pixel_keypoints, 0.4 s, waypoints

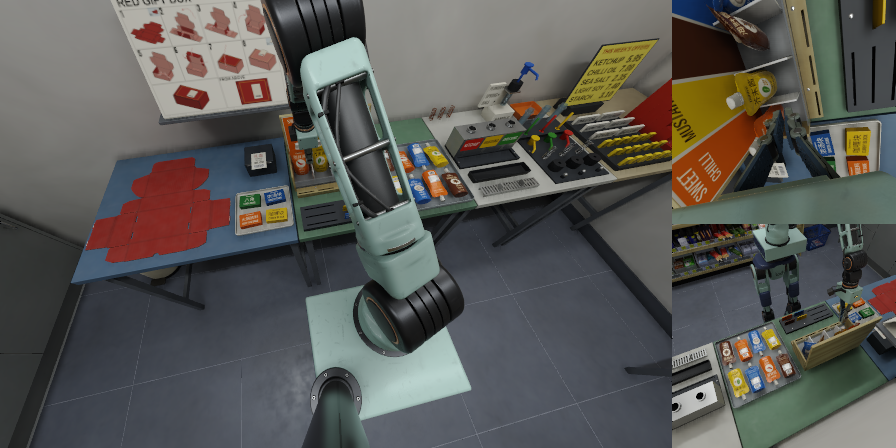R -101 -246 837, -5 28 96, 21 94 -26, 5. Base. Camera 757, 0 -50 -87

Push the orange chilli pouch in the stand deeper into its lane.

R463395578465413570467426569
